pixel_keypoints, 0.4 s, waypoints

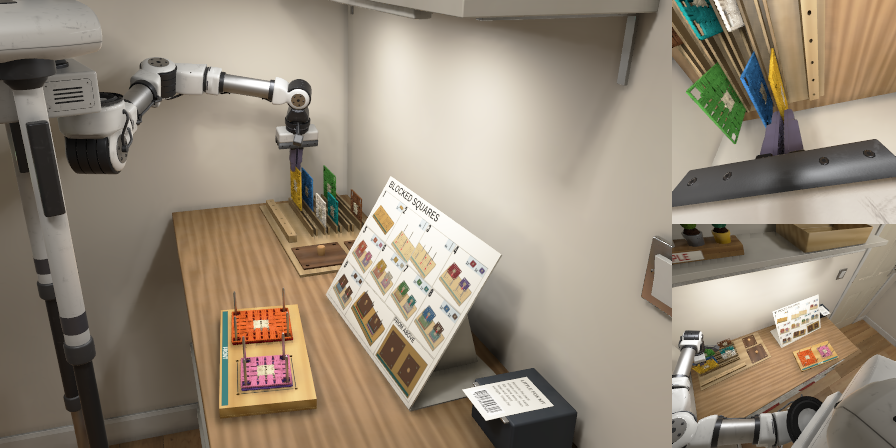R -116 -165 1848, -8 80 60, -95 12 -28, 4. Base. Camera 702, 0 -92 -38

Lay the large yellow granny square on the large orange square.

R460345462460405458455406459 B500500500
